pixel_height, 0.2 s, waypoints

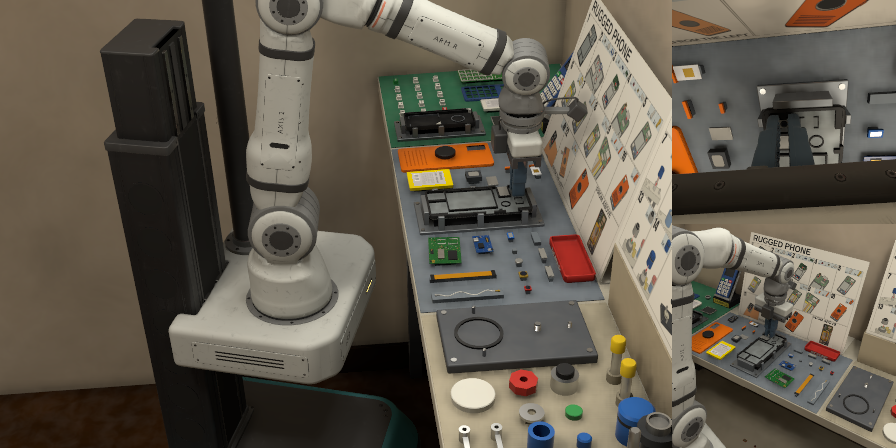R 249 888 1452, 0 100 8, 4 8 -100, 8. Camera 930, -3 55 84, 100 6 0

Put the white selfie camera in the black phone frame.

R516185041500500500515
